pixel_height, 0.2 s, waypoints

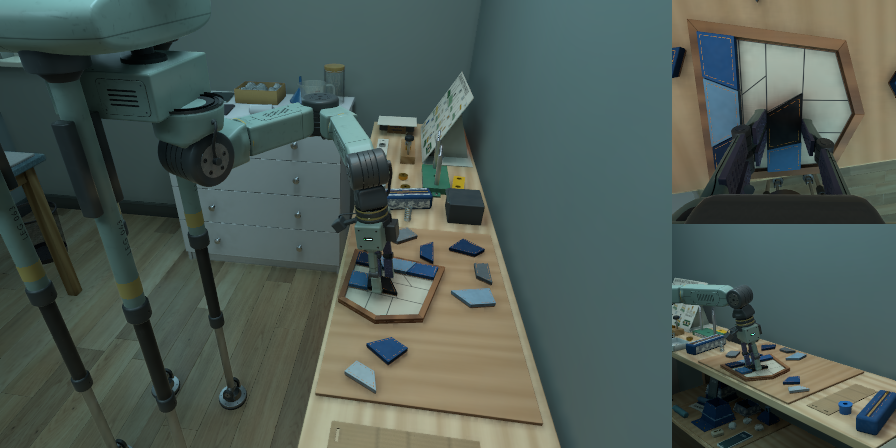R 95 571 710, 15 99 -5, -33 0 -95, 44. Base. Camera 608, 0 53 85, 100 0 0

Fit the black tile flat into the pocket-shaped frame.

R379277037500501500506 B500500500
